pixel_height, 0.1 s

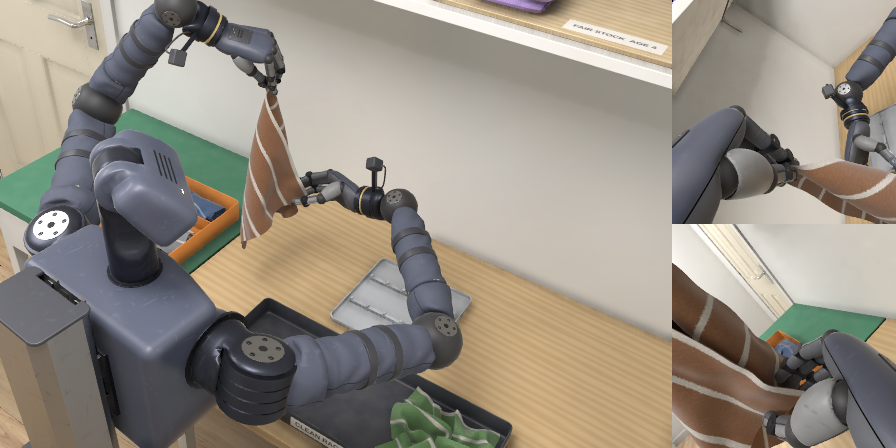R -37 912 1235, -96 27 -10, -11 0 99, 31, tips 15 24 125, 21 70 125, 4 70 126, -12 70 122, -27 72 110. L -93 670 1242, 31 91 28, -94 26 22, 0, tips 15 -46 125, 21 -55 127, 3 -46 124, -12 -47 122, -28 -49 109. Camera 1183, 3 62 78, 100 -5 0

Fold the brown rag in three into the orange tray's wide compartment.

R296193271500500500501t500500500i500500500m500500500r500500500l500500500 L269085513500500500501t504466482i498524489m502507496l500500500
